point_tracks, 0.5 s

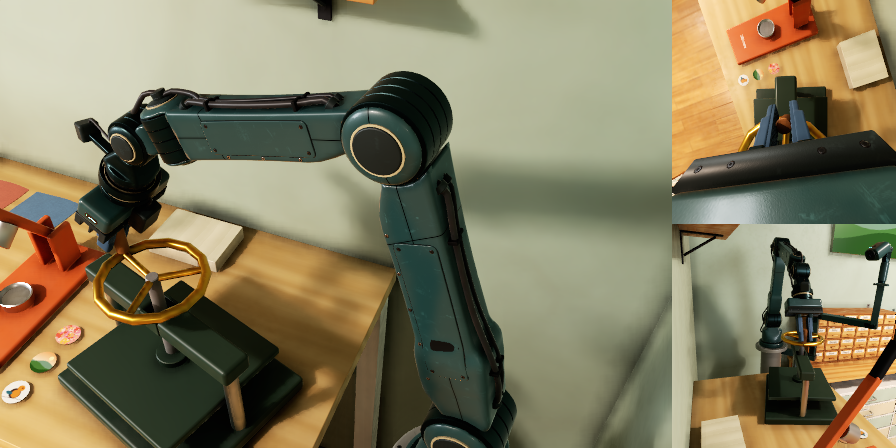R -301 16 852, -40 52 75, 48 -58 66, 17. Camera 843, 0 -75 -66
0: (125.9, 185.1, 0.762)
1: (102.1, 243.3, 0.840)
2: (121.8, 227.2, 0.864)

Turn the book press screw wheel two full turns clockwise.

0: (202.8, 187.9, 0.764)
1: (177.9, 238.7, 0.852)
2: (188.5, 230.6, 0.865)
